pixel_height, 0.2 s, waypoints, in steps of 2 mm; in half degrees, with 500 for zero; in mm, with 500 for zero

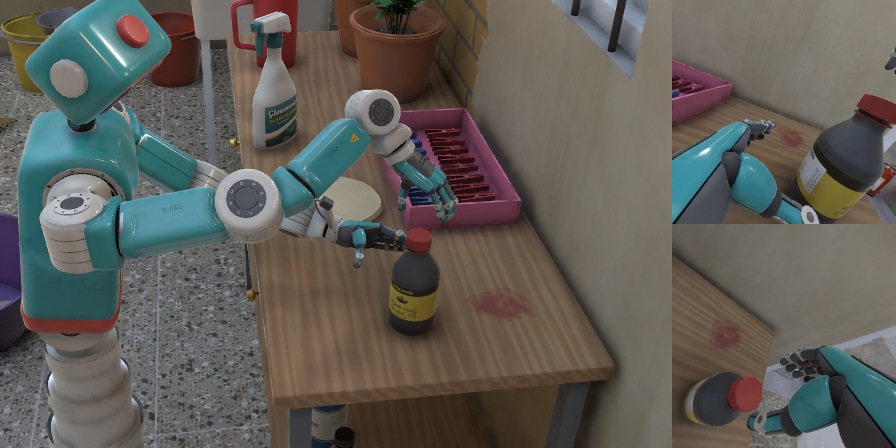R 140 668 1028, 0 100 0, 96 0 -27, 52, tips 10 0 82, 14 62 83, 3 62 83, -8 62 80, -18 62 71. L 100 794 1088, 55 24 -80, -82 0 -57, 63, tips 10 23 72, 14 -84 74, 3 -85 73, -8 -86 71, -20 -81 57. Camera 1673, 1 56 83, 100 -3 0

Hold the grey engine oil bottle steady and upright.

R424208502501500500501t500500500i500500500m500500500r500501500l500501500 L388255440501501501500t500500500i500498498m500500500l500500500
